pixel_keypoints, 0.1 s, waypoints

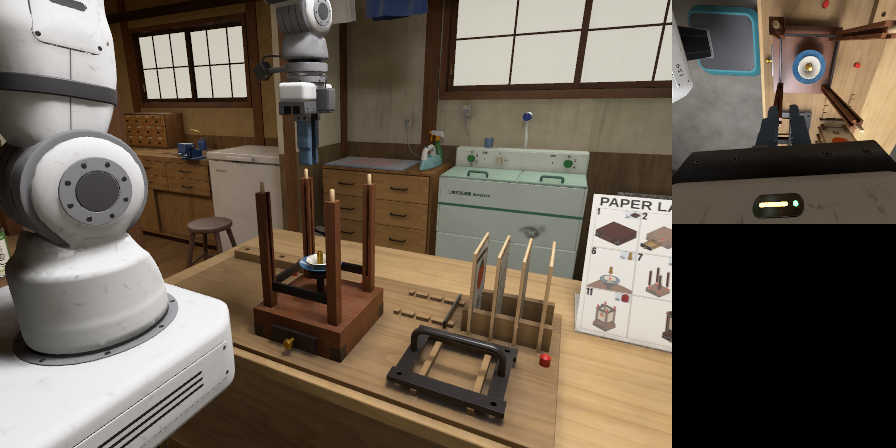R -47 -115 706, 1 96 29, 38 -27 88, 14. Base. Camera 482, -2 -95 -30

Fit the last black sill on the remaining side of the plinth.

R518308545517414526518411542 B499500500
